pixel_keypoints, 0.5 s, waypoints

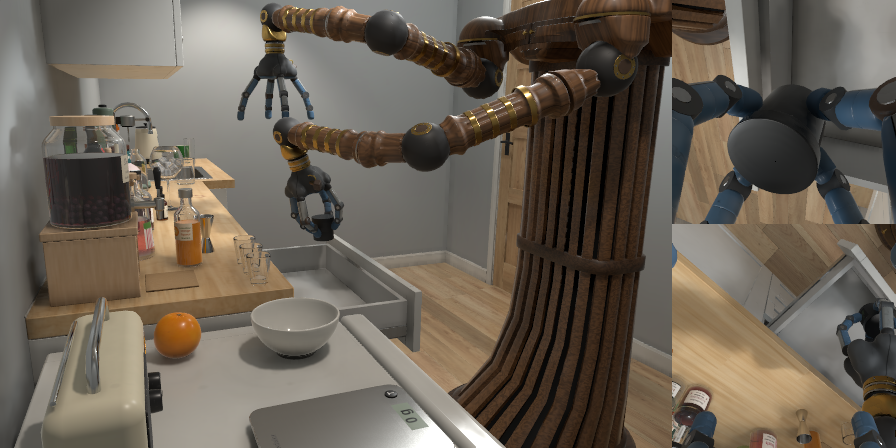R -183 -336 1660, 0 98 22, 34 20 -92, 195, tips 0 -110 179, 109 0 179, 0 109 179, -109 0 179. L -39 5 1543, 32 89 31, -38 43 -82, 54, tips 0 37 178, 37 1 178, -1 -36 177, -36 1 178. Camera 1261, 0 -98 -22

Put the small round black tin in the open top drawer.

R439276500432335500449337500 L472461505481525509490511501t500487494i482500492m501516494r519501491
